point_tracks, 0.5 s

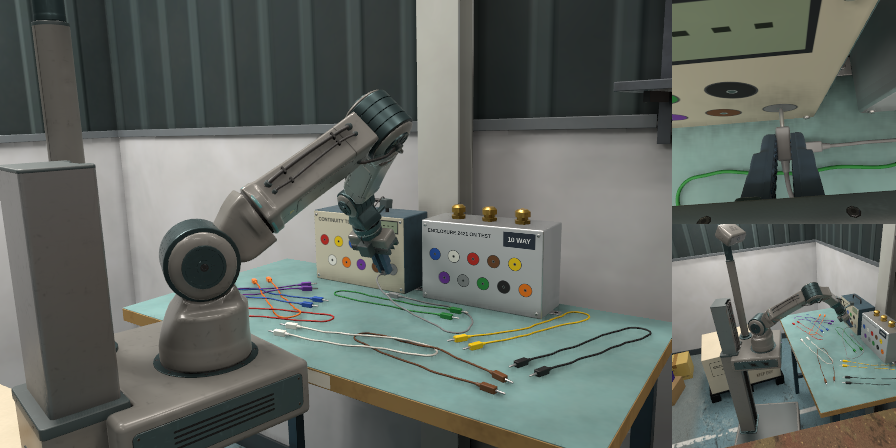R 123 112 1465, 34 76 55, 78 9 -62, 11. Base. Camera 450, -4 -98 -18
0: (368.9, 231.3, 1.399)
1: (378.7, 266.3, 1.474)
2: (388.8, 267.9, 1.455)
base: (0.000, 0.000, 0.000)

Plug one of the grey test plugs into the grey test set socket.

0: (370.8, 231.1, 1.405)
1: (382.1, 266.2, 1.477)
2: (388.7, 267.3, 1.465)
